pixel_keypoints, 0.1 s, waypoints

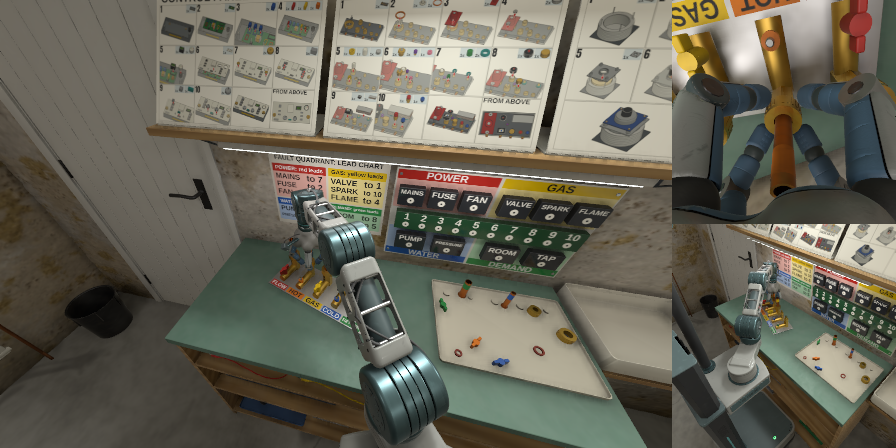R -96 135 885, 0 79 61, -5 -61 79, 37, tips 0 -29 157, 30 0 157, 0 27 157, -27 0 158. Base. Camera 736, 0 -79 -61

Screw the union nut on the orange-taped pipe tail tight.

R471516500478561499470544501t500500500i498500500m500499500r501500500 B500500500
